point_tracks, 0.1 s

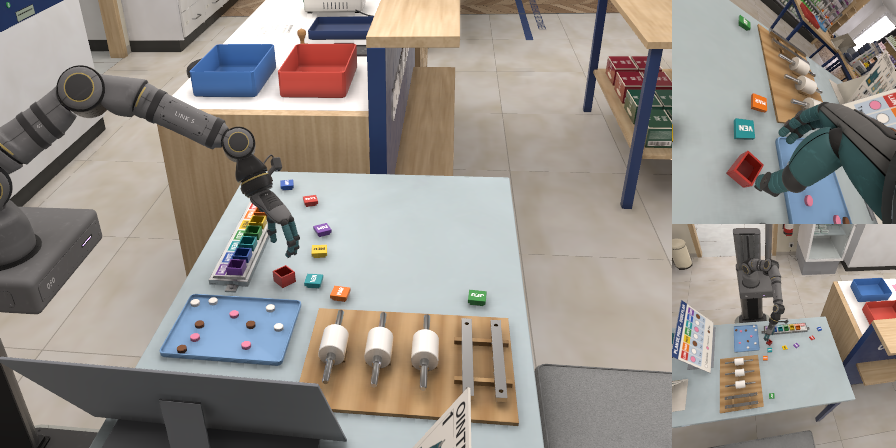R -108 41 1403, 5 86 51, 61 38 -69, 53, tips 12 7 105, 18 72 105, 3 72 105. Base. Camera 1682, -5 -86 -51
0: (276.2, 190.8, 1.341)
1: (271.8, 236.0, 1.428)
2: (292.0, 250.4, 1.378)
3: (0.012, 0.007, 0.105)
4: (0.018, 0.072, 0.105)
5: (0.003, 0.072, 0.105)
base: (0.000, 0.000, 0.000)

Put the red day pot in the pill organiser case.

0: (276.6, 194.7, 1.345)
1: (272.2, 239.6, 1.432)
2: (292.4, 254.1, 1.382)
3: (0.012, 0.006, 0.105)
